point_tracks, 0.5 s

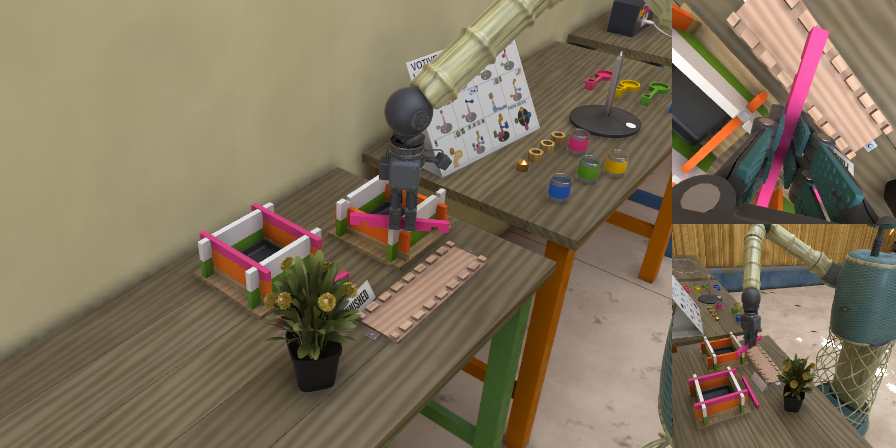R 132 -10 1374, 1 83 56, -16 56 -82, 11. Base. Camera 911, 0 -82 -57
0: (404.9, 164.7, 1.307)
1: (402.6, 213.6, 1.387)
2: (401.3, 222.2, 1.362)
base: (0.000, 0.000, 0.000)

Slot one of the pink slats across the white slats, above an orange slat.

0: (383.7, 146.1, 1.348)
1: (384.0, 195.9, 1.423)
2: (379.2, 200.8, 1.408)
